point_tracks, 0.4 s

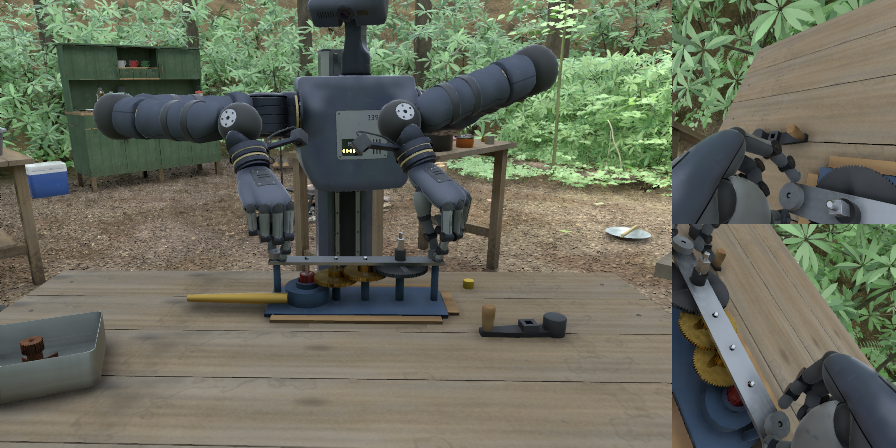R -95 42 824, 1 96 27, 49 23 -84, 16, tips 15 25 124, 15 69 125, 6 43 74, -10 40 66, -22 39 60. L 161 40 817, 1 96 28, -62 -21 76, 6, tips 1 -33 124, 28 -64 125, 6 -44 70, -10 -41 62, -21 -41 56. Base. Camera 360, -1 -96 -27
0: (273.3, 176.3, 0.791)
1: (272.3, 245.8, 0.839)
2: (281.0, 252.0, 0.809)
3: (0.015, 0.025, 0.124)
4: (0.015, 0.069, 0.125)
5: (0.006, 0.043, 0.074)
6: (-0.010, 0.040, 0.066)
7: (-0.022, 0.039, 0.060)
10: (438.1, 174.6, 0.783)
11: (428.5, 245.9, 0.826)
12: (441.0, 249.9, 0.807)
13: (0.001, -0.033, 0.124)
14: (0.028, -0.064, 0.125)
15: (0.006, -0.044, 0.070)
16: (-0.010, -0.041, 0.062)
17: (-0.021, -0.041, 0.056)
base: (0.000, 0.000, 0.000)

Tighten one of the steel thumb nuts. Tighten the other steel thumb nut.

0: (272.8, 176.3, 0.791)
1: (271.9, 245.9, 0.839)
2: (280.5, 252.0, 0.809)
4: (0.015, 0.068, 0.125)
10: (437.4, 174.5, 0.783)
11: (428.8, 246.0, 0.825)
12: (439.5, 249.5, 0.808)
13: (0.016, -0.038, 0.122)
14: (0.016, -0.059, 0.123)
